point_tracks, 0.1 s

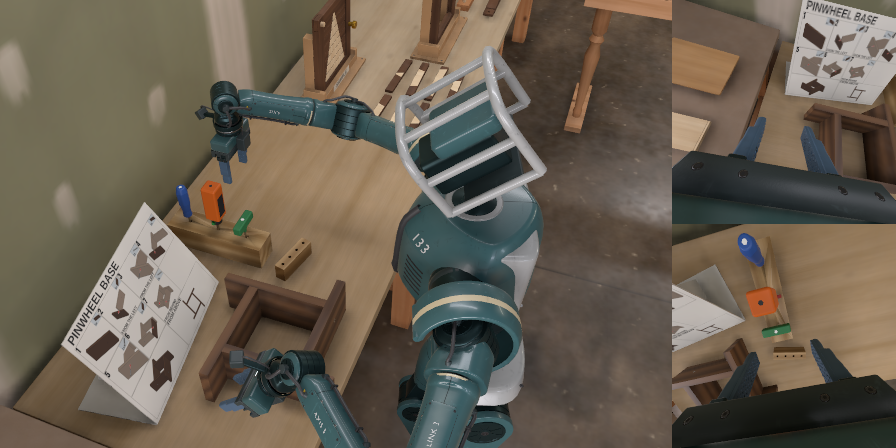R -248 -137 1768, 2 70 71, 37 -67 65, 72. L -190 313 1338, -64 35 68, 33 -68 66, 50. Base. Camera 2240, -2 -71 -71
0: (228.3, 128.4, 1.682)
1: (225.5, 178.9, 1.738)
2: (242.7, 155.9, 1.798)
10: (270.6, 378.4, 1.256)
11: (240.8, 375.9, 1.361)
12: (224.8, 407.0, 1.315)
base: (0.000, 0.000, 0.000)

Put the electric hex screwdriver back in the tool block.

done
